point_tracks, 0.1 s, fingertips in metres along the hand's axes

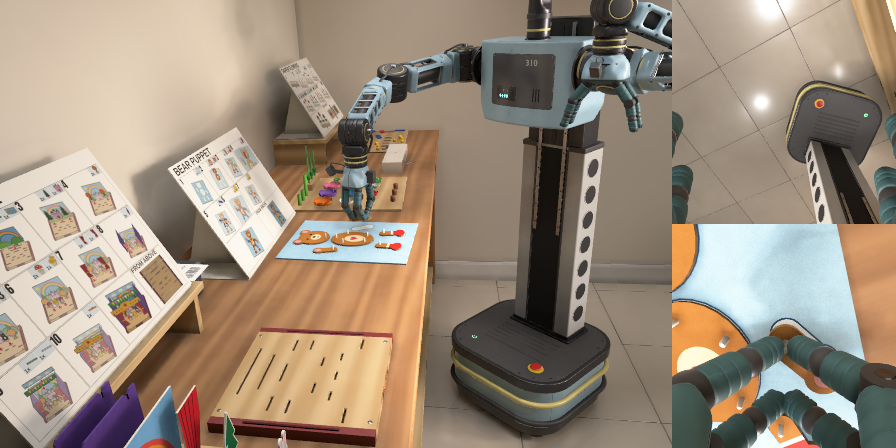R 60 -26 1461, 7 93 36, 53 -34 78, 0, tips 19 -7 131, 19 9 131, -19 6 130, -19 -6 130. L 544 -211 1137, 7 93 36, -78 -18 60, 112, tips 19 66 131, 19 -66 131, -19 -66 131, -19 66 131. Base. Camera 1343, -7 -93 -37
0: (355.3, 169.6, 1.417)
1: (355.9, 214.6, 1.453)
2: (359.7, 212.1, 1.469)
3 thumb: (0.019, -0.007, 0.131)
4 index: (0.019, 0.009, 0.131)
5 middle: (-0.019, 0.006, 0.130)
6 ring: (-0.019, -0.006, 0.130)
10: (606.3, 59.9, 1.093)
11: (566.7, 118.2, 1.177)
12: (635.0, 122.7, 1.097)
13 thumb: (0.019, 0.066, 0.131)
14 index: (0.019, -0.066, 0.131)
15 middle: (-0.019, -0.066, 0.131)
16 ring: (-0.019, 0.066, 0.131)
base: (0.000, 0.000, 0.000)

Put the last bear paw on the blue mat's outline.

0: (355.3, 169.4, 1.418)
1: (356.0, 214.4, 1.454)
2: (359.7, 211.9, 1.469)
3 thumb: (0.019, 0.000, 0.128)
4 index: (0.019, -0.002, 0.126)
5 middle: (-0.019, -0.002, 0.126)
6 ring: (-0.019, 0.002, 0.126)
10: (606.1, 59.9, 1.093)
11: (566.6, 118.3, 1.177)
12: (635.0, 122.7, 1.097)
